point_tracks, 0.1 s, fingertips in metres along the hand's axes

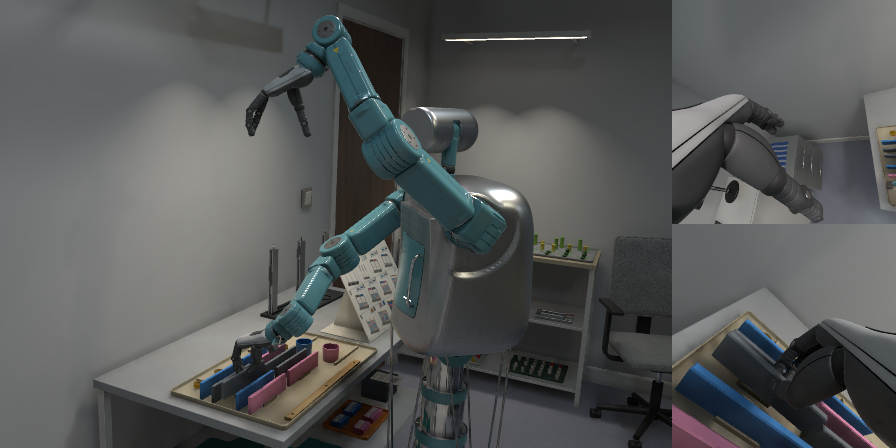R -241 389 1569, -23 94 27, -86 -32 40, 4, tips 16 39 123, 22 58 124, 4 57 124. L -120 -199 1273, -3 98 19, 99 0 15, 96, tips 15 12 123, 21 -106 124, 4 -106 125. Base. Camera 750, 4 -98 -18
0: (251.8, 330.3, 1.537)
1: (246.8, 372.7, 1.564)
2: (239.6, 368.9, 1.574)
3 thumb: (0.016, 0.039, 0.123)
4 index: (0.022, 0.058, 0.124)
5 middle: (0.004, 0.057, 0.124)
10: (279.5, 71.7, 1.250)
11: (305.7, 130.3, 1.282)
12: (251.1, 128.8, 1.264)
13 thumb: (0.015, 0.012, 0.123)
14 index: (0.021, -0.106, 0.124)
15 middle: (0.004, -0.106, 0.125)
base: (0.000, 0.000, 0.000)

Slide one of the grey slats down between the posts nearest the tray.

0: (252.5, 315.3, 1.547)
1: (246.9, 357.4, 1.575)
2: (240.9, 354.3, 1.583)
3 thumb: (0.017, 0.054, 0.117)
4 index: (0.021, 0.050, 0.121)
5 middle: (0.004, 0.050, 0.120)
10: (279.5, 71.7, 1.251)
11: (305.7, 130.4, 1.282)
12: (251.2, 128.9, 1.264)
